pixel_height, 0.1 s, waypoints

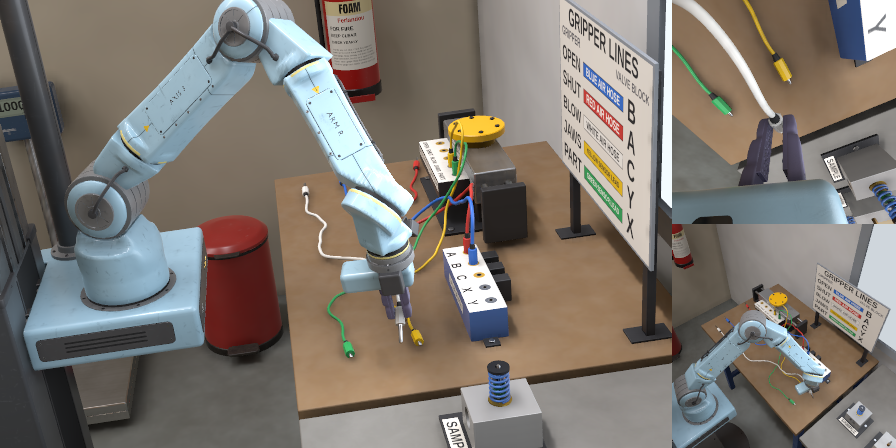R 12 784 1322, 11 99 12, 99 -9 -14, 13. Camera 870, -5 43 90, 99 11 0

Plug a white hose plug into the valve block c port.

R446289101524507494488
